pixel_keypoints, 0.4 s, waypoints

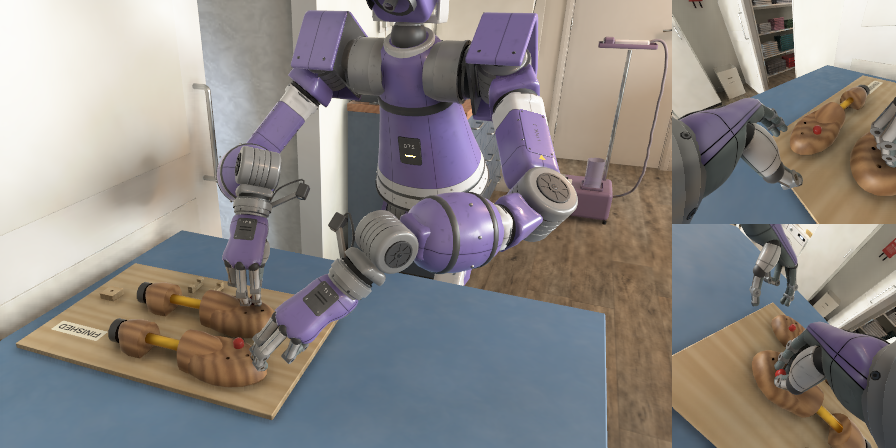R -141 124 942, -2 90 44, -15 43 -89, 7, tips 15 36 124, 24 57 125, 6 58 125, -10 43 56. L -78 180 803, -34 71 62, 69 -27 68, 70, tips 15 -4 124, 24 -89 125, 6 -89 126, -10 -40 66. Base. Camera 559, -1 -91 -41

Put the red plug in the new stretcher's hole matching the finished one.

R414514499420599502415614497t500497500i500502500m500502500r500499501 L471605500469661502422701498t500501500i500499500m500499500r500500500 B500500500
